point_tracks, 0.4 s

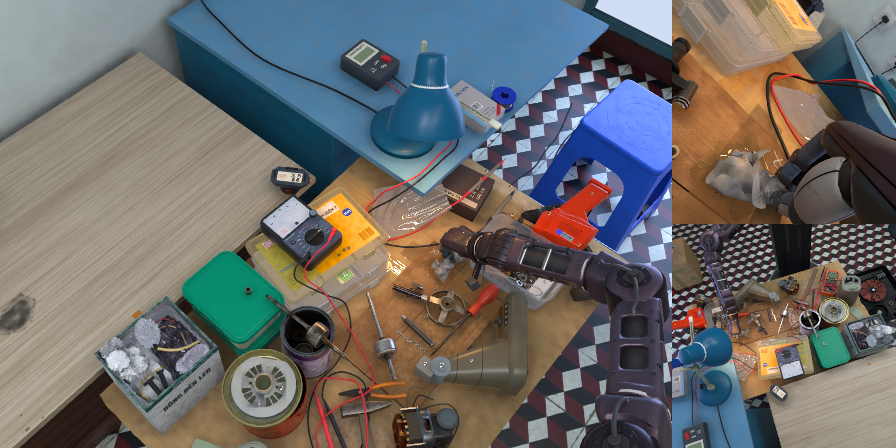R 250 74 1427, 3 43 90, -70 -64 32, 0, tips 11 38 102, 17 45 105, 3 46 104, -10 40 102, -24 42 92. Camera 1244, 4 -55 -84
0: (457.3, 234.0, 1.318)
1: (452.9, 259.7, 1.423)
2: (446.0, 253.7, 1.430)
3: (0.011, 0.038, 0.102)
4: (0.017, 0.045, 0.105)
5: (0.003, 0.046, 0.104)
6: (-0.010, 0.040, 0.102)
7: (-0.024, 0.042, 0.092)

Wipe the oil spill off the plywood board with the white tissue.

0: (457.9, 233.1, 1.320)
1: (453.6, 259.0, 1.425)
2: (446.5, 252.8, 1.432)
3: (0.014, 0.046, 0.098)
4: (0.017, 0.036, 0.102)
5: (0.003, 0.044, 0.103)
7: (-0.023, 0.042, 0.092)
